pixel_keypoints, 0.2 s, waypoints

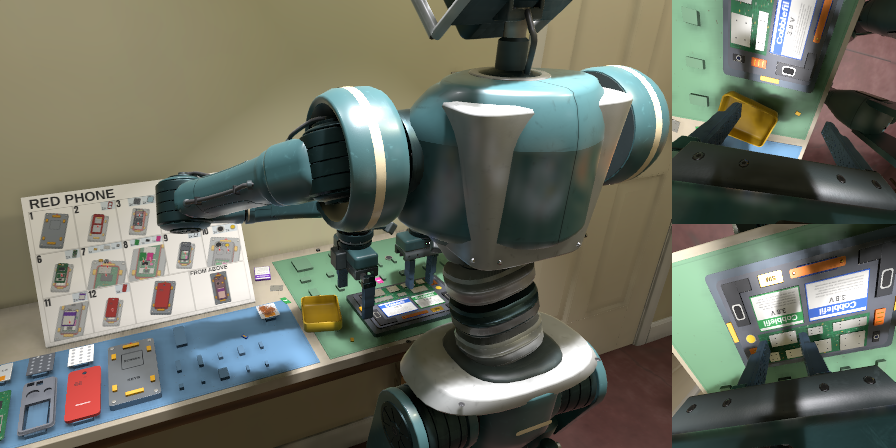R 188 127 1149, 0 90 43, -92 17 -36, 40. L 37 145 1023, 1 90 43, 38 40 -84, 110. Base. Camera 656, 0 -90 -44

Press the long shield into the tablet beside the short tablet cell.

R583493481596558492560576472 L507531491520637491495586492 B500500500
